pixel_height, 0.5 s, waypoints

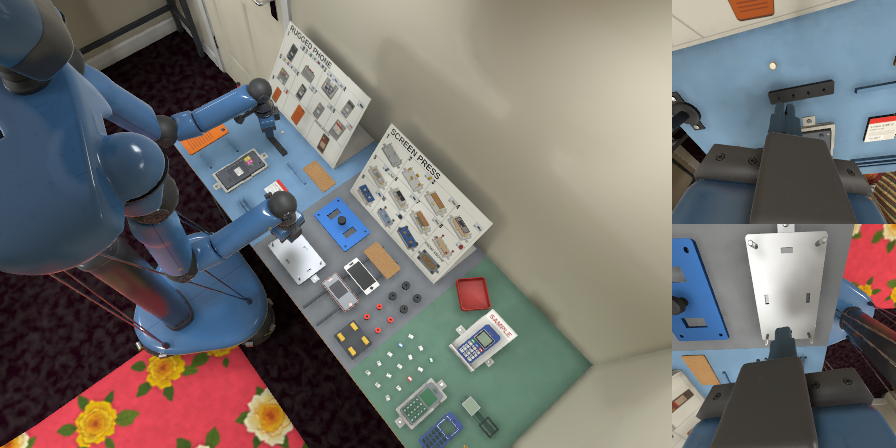R -139 1316 531, 0 100 -1, -68 -1 -73, 0. L -234 1354 942, 0 100 0, 27 0 -96, 3. Base. Camera 1407, 0 92 40, 100 0 0

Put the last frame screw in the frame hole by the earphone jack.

R289236091500500500501 L254145045500500501497 B500500500
